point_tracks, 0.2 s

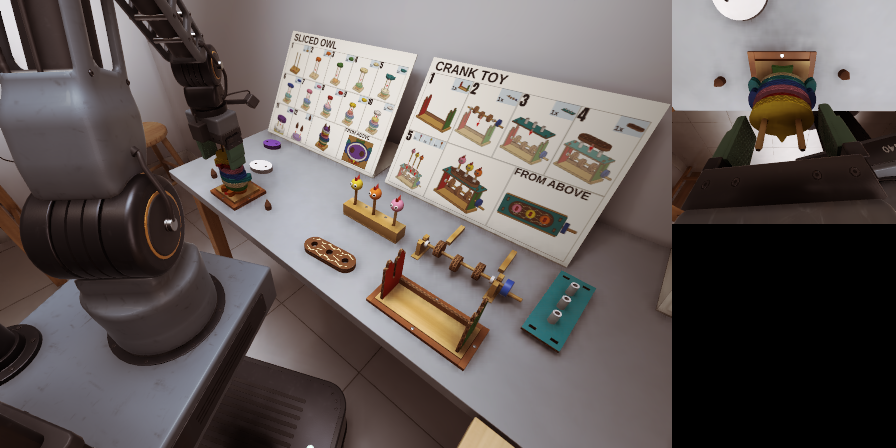R -252 -151 725, 2 74 67, 84 34 -41, 78. Base. Camera 1227, -2 -75 -67
0: (206.6, 101.7, 0.645)
1: (207.1, 149.6, 0.745)
2: (237.8, 160.9, 0.705)
base: (0.000, 0.000, 0.000)

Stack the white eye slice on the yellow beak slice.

0: (205.6, 98.1, 0.640)
1: (206.5, 146.7, 0.741)
2: (236.9, 158.2, 0.700)
